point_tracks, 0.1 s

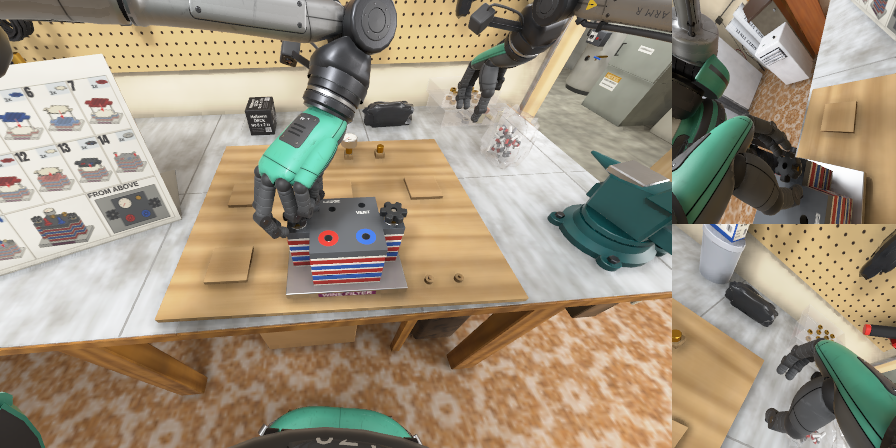R 289 -249 552, 0 67 75, -6 -74 67, 45, tips 15 17 124, 24 77 125, 7 77 126, -10 40 66, -22 39 60. L -54 -13 353, 3 73 69, 71 -50 49, 46, tips 15 -16 124, 24 -77 125, 6 -77 125, -10 -40 64, -21 -39 59. Base. Head 3 44. Camera 394, 0 -66 -75
0: (494.5, 41.1, 0.463)
1: (475.2, 114.7, 0.531)
2: (463.0, 101.1, 0.574)
3: (0.015, 0.017, 0.124)
4: (0.024, 0.077, 0.125)
5: (0.007, 0.077, 0.126)
6: (-0.010, 0.040, 0.066)
7: (-0.022, 0.039, 0.060)
10: (279.9, 128.1, 0.271)
11: (313.6, 202.4, 0.370)
12: (276.1, 225.4, 0.337)
13: (0.015, -0.016, 0.124)
14: (0.024, -0.077, 0.125)
15: (0.006, -0.077, 0.125)
16: (-0.010, -0.040, 0.064)
17: (-0.021, -0.039, 0.059)
base: (0.000, 0.000, 0.000)
head: (0.054, 0.766)

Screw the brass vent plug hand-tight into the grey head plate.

0: (494.1, 41.1, 0.463)
1: (475.0, 114.7, 0.531)
2: (462.7, 101.1, 0.574)
7: (-0.021, 0.039, 0.060)
10: (273.3, 129.9, 0.269)
11: (304.3, 198.6, 0.375)
12: (284.0, 230.3, 0.332)
16: (-0.010, -0.040, 0.065)
head: (0.053, 0.764)
